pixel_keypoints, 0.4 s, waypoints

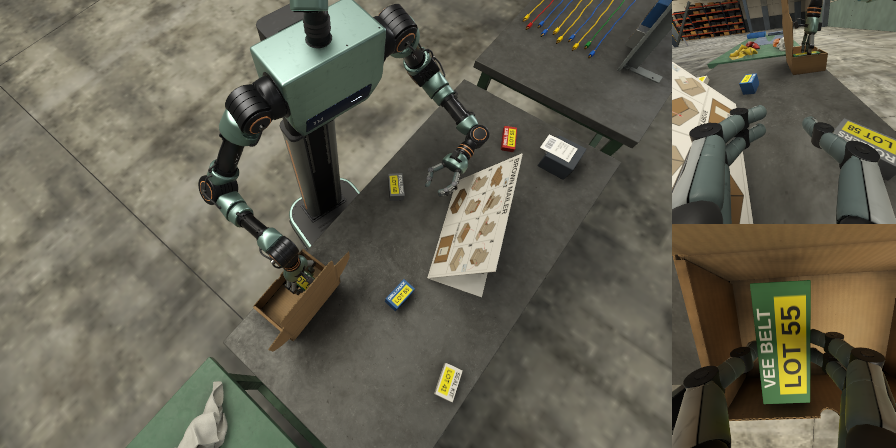R -108 194 1263, 19 49 85, -63 73 -28, 49, tips 0 -33 145, 12 33 146, -12 33 147. L 354 -130 1313, -64 77 -1, -69 -56 46, 40, tips 0 29 146, 12 -27 147, -12 -28 147. Base. Camera 2093, -6 -40 -91

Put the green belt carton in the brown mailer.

R461570535475579531465597534t500521494i500483496m500483496 L619406500592439498603450502t500500500i500500500m500500500 B500500500
